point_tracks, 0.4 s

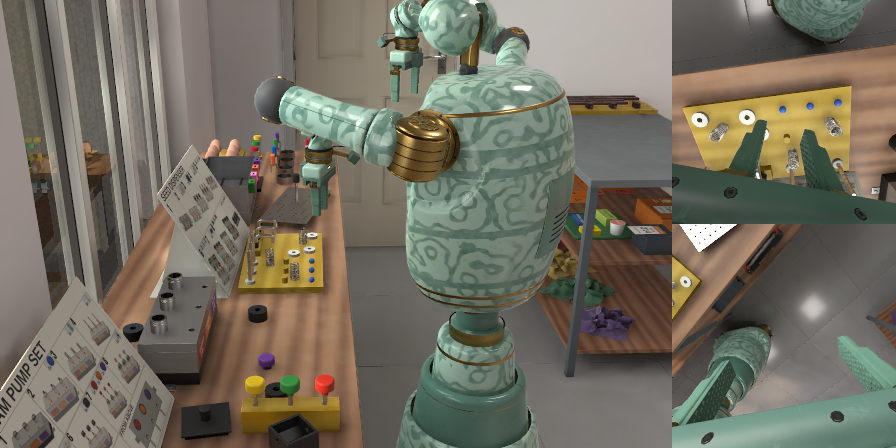R 193 -365 2085, 0 93 38, 51 -33 80, 110. L -40 -40 1849, 0 93 37, -33 35 -88, 37. Base. Camera 807, 0 -93 -37
0: (405.5, 48.4, 2.040)
1: (393.7, 96.5, 2.034)
2: (414.0, 87.8, 2.137)
10: (318.3, 160.2, 1.804)
11: (314.9, 210.6, 1.824)
12: (322.9, 202.9, 1.874)
base: (0.000, 0.000, 0.000)

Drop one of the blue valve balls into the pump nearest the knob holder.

0: (405.5, 48.5, 2.040)
1: (393.7, 96.5, 2.034)
2: (414.0, 87.9, 2.137)
10: (309.2, 182.2, 1.830)
11: (306.3, 231.7, 1.850)
12: (313.2, 223.3, 1.901)
